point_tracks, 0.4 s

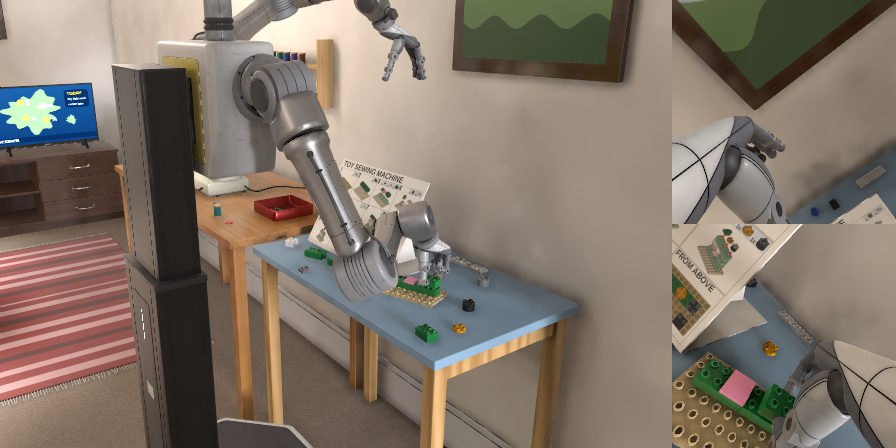R 252 153 1621, 0 95 30, 64 -24 73, 14, tips 16 29 122, 18 70 123, 7 48 68, -12 47 61. L 191 -413 1702, 0 95 31, -83 17 -53, 104, tips 9 10 133, 25 -112 135, 6 -113 135, -11 -113 131. Base. Camera 687, -1 -95 -31
0: (431.8, 238.1, 1.584)
1: (426.4, 282.7, 1.608)
2: (433.1, 278.9, 1.633)
3: (0.016, 0.029, 0.122)
4: (0.018, 0.070, 0.123)
5: (0.007, 0.048, 0.068)
6: (-0.012, 0.047, 0.061)
10: (405.0, 29.6, 1.665)
11: (386.2, 75.8, 1.669)
12: (420.4, 73.8, 1.735)
13: (0.009, 0.010, 0.133)
14: (0.025, -0.112, 0.135)
15: (0.006, -0.113, 0.135)
16: (-0.011, -0.113, 0.131)
base: (0.000, 0.000, 0.000)

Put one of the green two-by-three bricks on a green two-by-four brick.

0: (431.6, 241.6, 1.586)
1: (427.5, 285.3, 1.616)
2: (431.5, 283.0, 1.630)
3: (0.024, 0.052, 0.114)
4: (0.022, 0.049, 0.113)
5: (0.007, 0.047, 0.068)
10: (404.9, 29.5, 1.664)
11: (386.1, 75.7, 1.669)
12: (420.3, 73.7, 1.734)
